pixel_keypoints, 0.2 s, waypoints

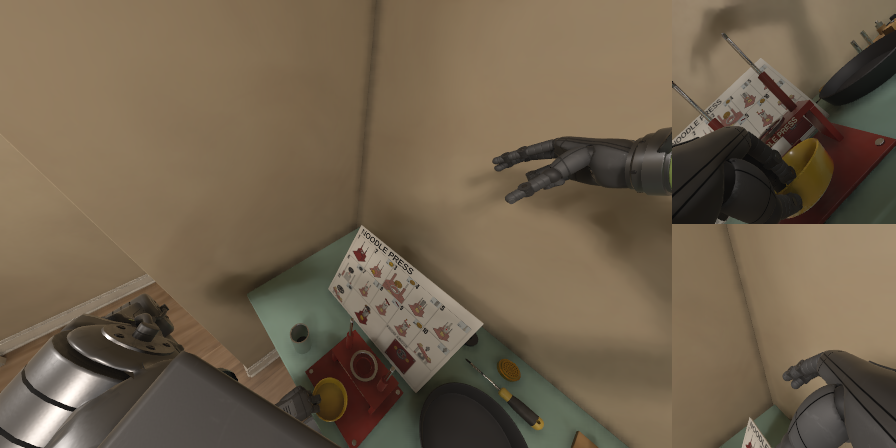R 252 -67 330, -71 31 64, 34 -64 69, 81, tips 13 -11 103, 20 89 104, 5 90 105, -8 33 56, -18 32 50. L -55 465 568, 39 49 78, -78 62 0, 0, tips 13 -31 104, 20 -43 105, 5 -44 105, -9 -36 47, -18 -35 43. Base. Camera 800, 0 -71 -70

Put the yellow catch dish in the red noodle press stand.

R794361500t500500500i500500500m500500500r500501500l500500501 L461775549482769539489762539t502490496i498506498m499505497r500500500l500500500 B500500500
